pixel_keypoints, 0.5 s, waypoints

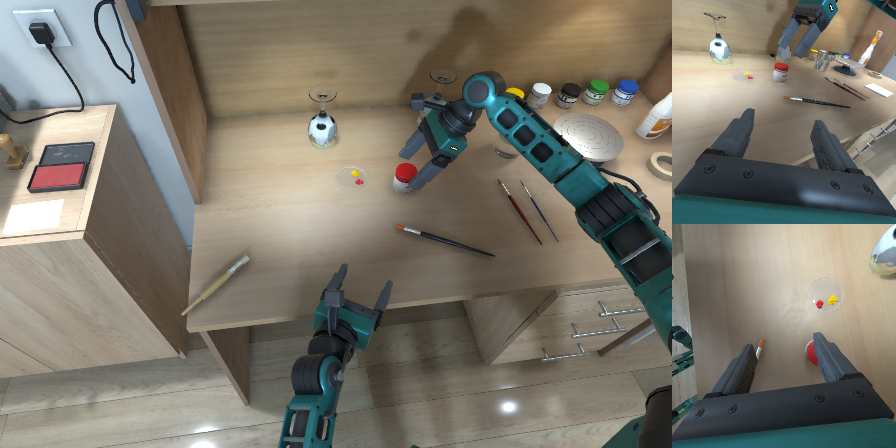R 158 -117 883, -49 57 65, -15 -80 59, 76. L 52 104 770, 38 -57 73, 92 33 -22, 76. Camera 771, 2 -59 -81

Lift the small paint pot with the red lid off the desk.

R583335547577422564569376560 L509645555559595545513563548
